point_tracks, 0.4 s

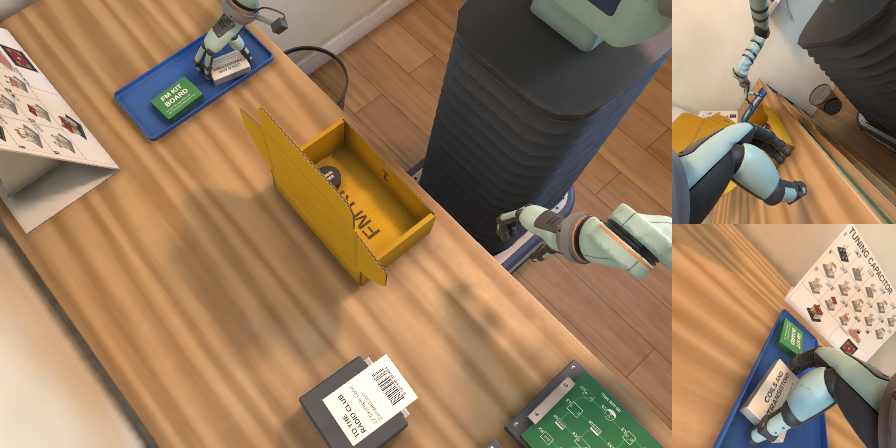R -210 -305 1183, 2 39 92, -89 42 -17, 73, tips 13 -5 105, 18 81 106, 4 80 105. L 277 30 907, -8 47 88, 67 68 -30, 35, tips 13 -15 104, 18 -63 105, 3 -63 105. Base. Camera 979, -1 -40 -92
0: (214.0, 21.5, 1.073)
1: (248.2, 55.8, 1.191)
2: (204.0, 73.9, 1.175)
3: (0.013, -0.005, 0.105)
4: (0.018, 0.081, 0.106)
5: (0.004, 0.080, 0.105)
10: (553.9, 202.9, 0.801)
11: (536.2, 256.0, 0.899)
12: (508.0, 230.4, 0.915)
13: (0.013, -0.015, 0.104)
14: (0.018, -0.063, 0.105)
15: (0.003, -0.063, 0.105)
base: (0.000, 0.000, 0.000)

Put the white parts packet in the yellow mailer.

0: (210.8, 13.0, 1.053)
1: (242.6, 50.0, 1.169)
2: (204.8, 65.5, 1.157)
3: (0.013, 0.006, 0.107)
4: (0.018, 0.074, 0.107)
5: (0.004, 0.074, 0.105)
10: (553.5, 203.0, 0.801)
11: (535.8, 256.0, 0.899)
12: (507.6, 230.4, 0.915)
13: (0.013, -0.016, 0.104)
